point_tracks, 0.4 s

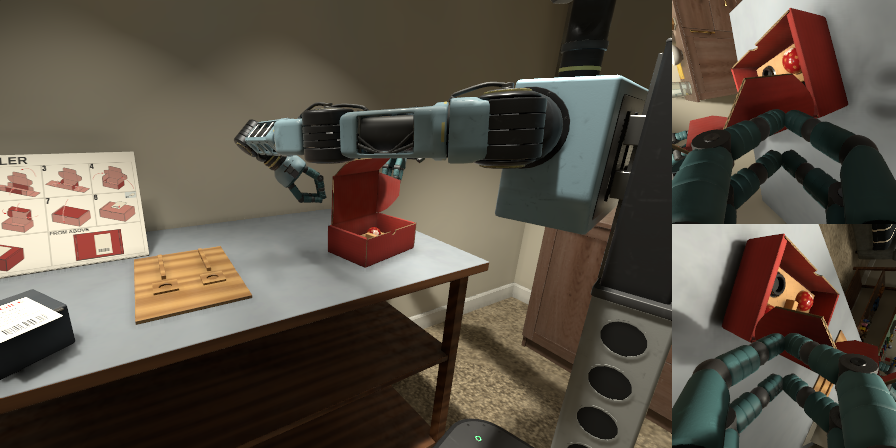R 172 -133 1124, -30 85 -44, -20 -51 -84, 0, tips 19 -6 130, 19 7 131, -19 5 130, -19 -7 131. L -47 -77 933, 70 58 42, -65 76 2, 0, tips 18 7 130, 19 -6 131, -19 -8 130, -19 5 130. Base. Camera 385, 2 -95 -30
0: (396.8, 153.4, 1.177)
1: (388.7, 183.5, 1.133)
2: (388.3, 179.8, 1.116)
3: (0.019, -0.006, 0.130)
4: (0.019, 0.007, 0.131)
5: (-0.019, 0.005, 0.130)
6: (-0.019, -0.007, 0.131)
10: (283.3, 164.8, 0.883)
11: (315.0, 197.0, 0.933)
12: (319.9, 191.3, 0.932)
13: (0.018, 0.007, 0.130)
14: (0.019, -0.006, 0.131)
15: (-0.019, -0.008, 0.130)
16: (-0.019, 0.005, 0.130)
base: (0.000, 0.000, 0.000)

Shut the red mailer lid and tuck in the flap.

0: (392.8, 153.7, 1.167)
1: (385.0, 184.0, 1.122)
2: (384.4, 180.2, 1.105)
3: (0.019, -0.005, 0.129)
4: (0.019, 0.002, 0.129)
5: (-0.019, 0.001, 0.128)
6: (-0.019, -0.004, 0.129)
10: (289.3, 164.1, 0.889)
11: (320.0, 196.2, 0.941)
12: (324.9, 190.6, 0.941)
13: (0.018, 0.005, 0.130)
14: (0.019, -0.002, 0.129)
15: (-0.019, -0.005, 0.129)
16: (-0.019, 0.001, 0.129)
